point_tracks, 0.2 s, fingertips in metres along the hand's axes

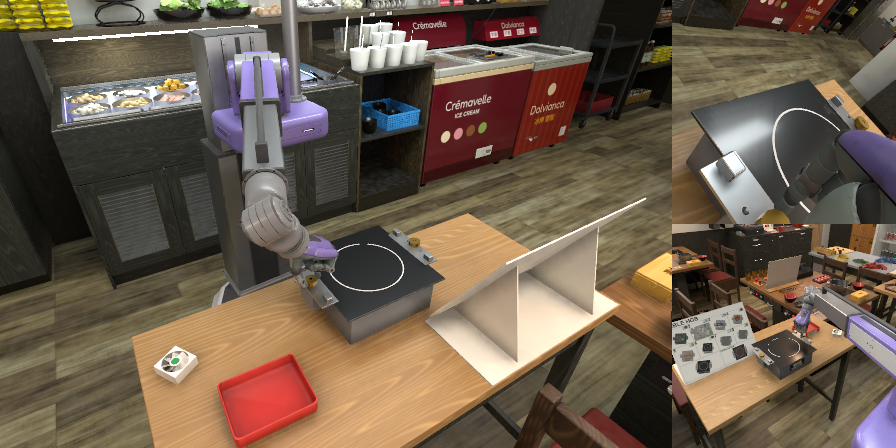R -51 113 844, 0 84 54, 65 -41 64, 8, tips 16 27 122, 16 68 123, 7 32 69, -7 29 65, -17 31 57. Base. Camera 668, 0 -84 -54
0: (308.8, 229.3, 0.780)
1: (305.9, 280.4, 0.835)
2: (315.2, 273.7, 0.854)
3 thumb: (0.016, 0.027, 0.122)
4 index: (0.016, 0.068, 0.123)
5 middle: (0.007, 0.032, 0.069)
6 ring: (-0.007, 0.029, 0.065)
7 little: (-0.017, 0.031, 0.057)
base: (0.000, 0.000, 0.000)

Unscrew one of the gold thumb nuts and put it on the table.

0: (308.5, 229.0, 0.780)
1: (303.7, 278.6, 0.840)
2: (317.0, 275.2, 0.849)
3 thumb: (0.016, 0.025, 0.122)
4 index: (0.016, 0.070, 0.123)
6 ring: (-0.008, 0.029, 0.065)
